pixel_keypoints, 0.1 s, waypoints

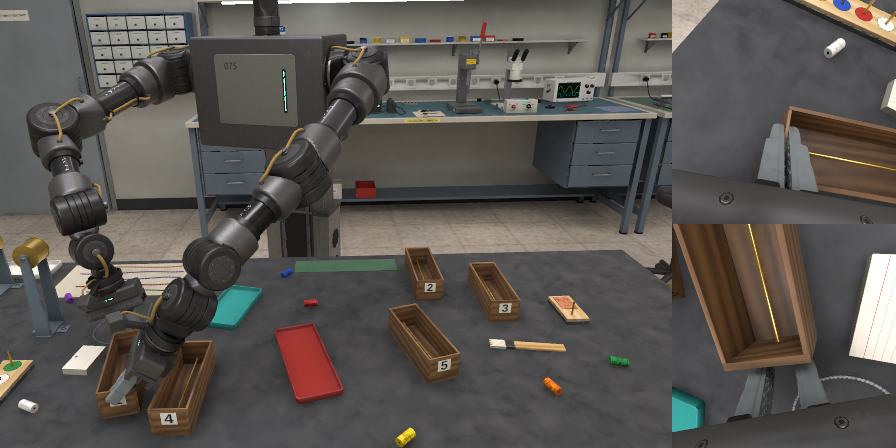R -424 241 1061, 28 91 29, -94 32 -11, 21. L -377 291 868, -64 76 14, -23 -36 90, 3. Base. Camera 635, -2 -93 -37

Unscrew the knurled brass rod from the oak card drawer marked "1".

R265600498306663497288676499 L322676501282748498280758503 B500500500
